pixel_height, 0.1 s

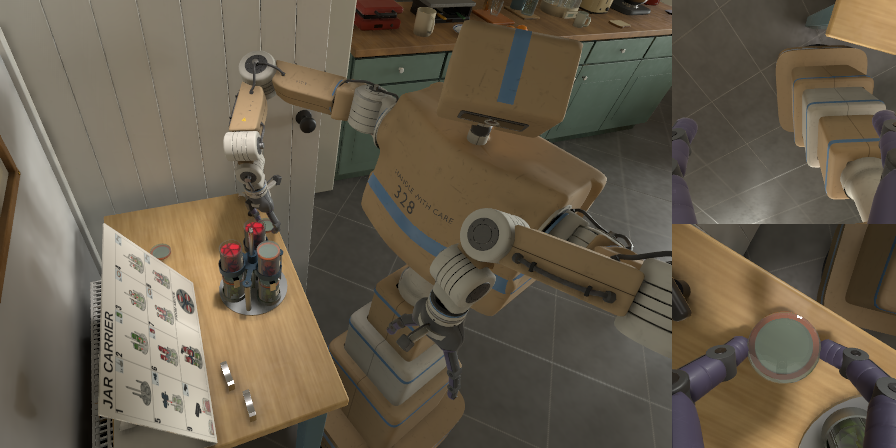R -114 897 892, 13 98 15, 77 0 -64, 48, tips 0 -33 146, 0 32 146. L 220 681 371, 0 100 0, -62 0 79, 126, tips 0 75 146, 0 -74 147. Base. Camera 955, 7 70 71, 99 -10 0

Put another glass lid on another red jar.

R264211108501500500485t500511497i500483496 L420358273500500500500
